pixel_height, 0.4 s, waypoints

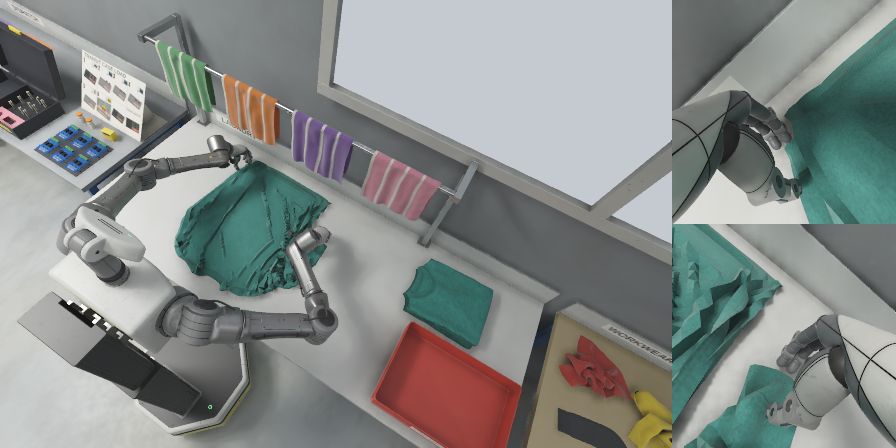R 67 1431 796, 0 100 0, 52 0 85, 48, tips 13 19 134, 25 83 135, 7 83 135, -11 83 131. L -317 1431 1224, 0 100 -1, -63 -1 -77, 47, tips 13 -19 134, 25 -83 136, 7 -83 135, -11 -84 131. Base. Camera 1461, 9 84 53, 99 -11 0

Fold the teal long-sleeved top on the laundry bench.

R316244017500500500499t500500500i500500500m500500500r500500500 L242165019500500500501t500500500i500500500m500499500r500500500 B500500500
